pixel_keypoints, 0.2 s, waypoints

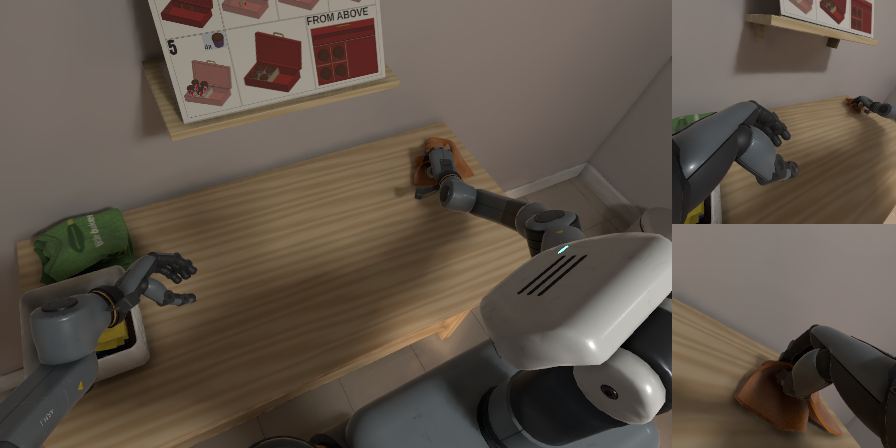R 274 -175 1337, -11 0 99, 4 -100 1, 0, tips 19 46 119, 25 60 124, 6 60 124, -13 57 121. L -268 109 806, 61 30 73, 25 80 -54, 35, tips 16 -21 124, 26 -73 125, 6 -73 125, -15 -73 121. Base. Camera 1757, 10 -58 -81

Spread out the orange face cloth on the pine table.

R604403500t502520490i498480492m500490496r500498499 L288565500352607501350571498t500500500i500501500m500500500r500500500 B500500500
